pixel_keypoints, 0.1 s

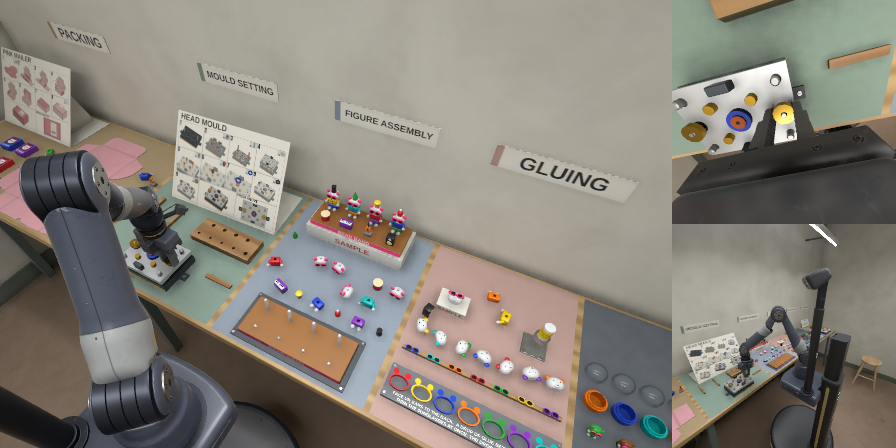R -470 100 1075, 0 68 73, 91 30 -28, 27. Base. Camera 1736, 0 -67 -74

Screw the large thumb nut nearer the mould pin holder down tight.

R319509500325546501341556498 B500500500
